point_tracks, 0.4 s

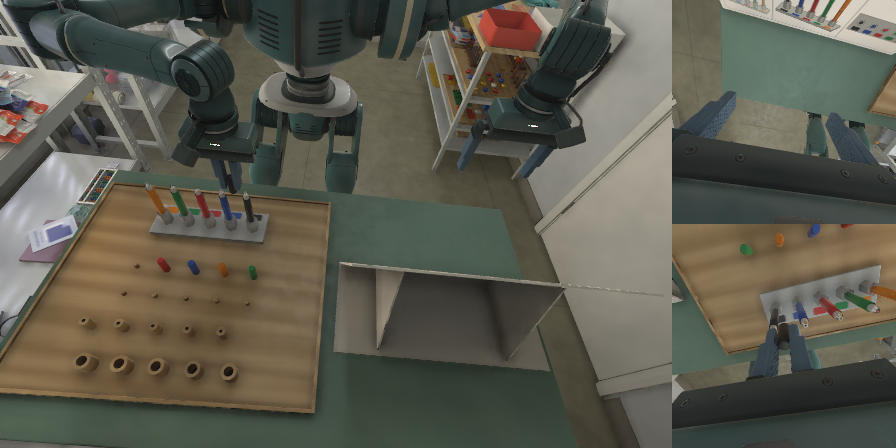R -195 -79 583, -10 59 80, -99 -10 -5, 14. L 293 -106 580, -9 59 80, -99 -10 -3, 110. Base. Camera 1420, 9 -59 -80
0: (216.5, 126.4, 0.486)
1: (239.0, 181.4, 0.584)
2: (220.6, 179.5, 0.582)
10: (532.5, 107.8, 0.483)
11: (459.4, 161.5, 0.578)
12: (528.4, 169.2, 0.582)
base: (0.000, 0.000, 0.000)

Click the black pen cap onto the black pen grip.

0: (230.6, 124.3, 0.493)
1: (247.2, 178.5, 0.590)
2: (236.2, 177.3, 0.589)
10: (532.4, 107.7, 0.483)
11: (459.3, 161.4, 0.578)
12: (528.3, 169.1, 0.582)
